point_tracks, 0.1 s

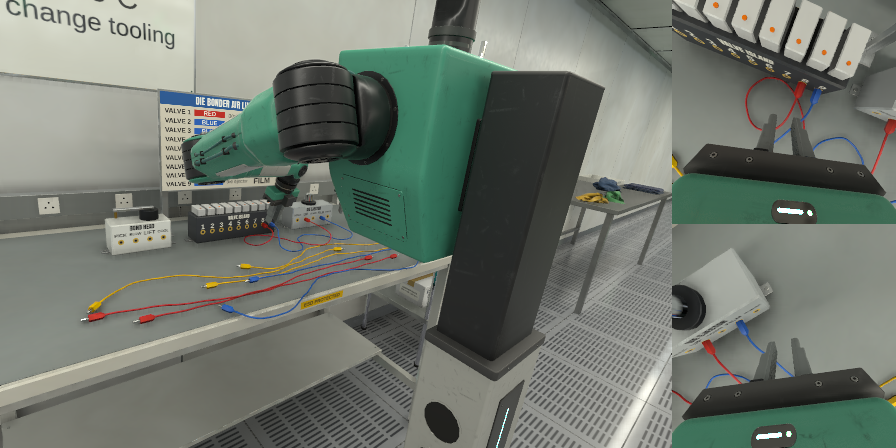R 34 -55 1462, -23 78 58, 93 -1 37, 22. L -213 -20 1254, -39 79 47, 61 -16 77, 22. Base. Camera 457, 11 -95 -29
0: (351.3, 183.0, 1.392)
1: (338.6, 208.8, 1.455)
2: (348.5, 208.9, 1.470)
10: (283.1, 187.2, 1.198)
11: (276.1, 216.2, 1.271)
12: (266.8, 218.1, 1.238)
base: (0.000, 0.000, 0.000)

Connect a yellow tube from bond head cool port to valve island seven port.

0: (365.5, 184.6, 1.397)
1: (354.3, 210.2, 1.466)
2: (364.7, 210.9, 1.472)
10: (279.7, 190.7, 1.148)
11: (270.6, 221.0, 1.217)
12: (262.2, 223.5, 1.181)
